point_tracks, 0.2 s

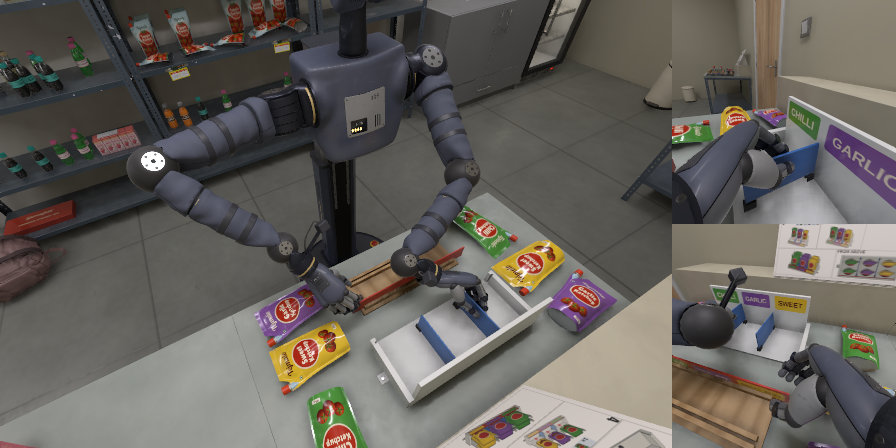R 43 173 826, 55 31 78, 48 65 -59, 35, tips 15 22 124, 21 72 126, 4 72 125, -13 72 122, -28 74 109. L 355 220 799, 46 88 10, -89 46 1, 0, tips 17 -42 124, 21 -56 126, 5 -52 125, -12 -48 121, -27 -51 110. Base. Camera 1658, -5 -66 -75
0: (325.3, 281.9, 0.732)
1: (346.4, 281.7, 0.842)
2: (357.2, 298.0, 0.809)
3: (0.015, 0.022, 0.124)
4: (0.021, 0.072, 0.126)
5: (0.004, 0.072, 0.125)
6: (-0.013, 0.072, 0.122)
7: (-0.028, 0.074, 0.109)
10: (456.5, 269.6, 0.787)
11: (473.3, 313.0, 0.799)
12: (480.4, 309.3, 0.799)
13: (0.017, -0.042, 0.124)
14: (0.021, -0.056, 0.126)
15: (0.005, -0.052, 0.125)
16: (-0.012, -0.048, 0.121)
17: (-0.027, -0.051, 0.110)
base: (0.000, 0.000, 0.000)

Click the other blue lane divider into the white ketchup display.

0: (325.4, 282.0, 0.732)
1: (346.5, 281.8, 0.842)
2: (357.3, 298.1, 0.809)
4: (0.021, 0.072, 0.125)
7: (-0.027, 0.074, 0.109)
10: (457.8, 270.8, 0.784)
11: (474.1, 314.2, 0.798)
12: (481.2, 310.5, 0.798)
13: (0.015, -0.073, 0.106)
14: (0.019, -0.033, 0.114)
15: (0.005, -0.044, 0.121)
16: (-0.011, -0.046, 0.120)
17: (-0.028, -0.052, 0.110)
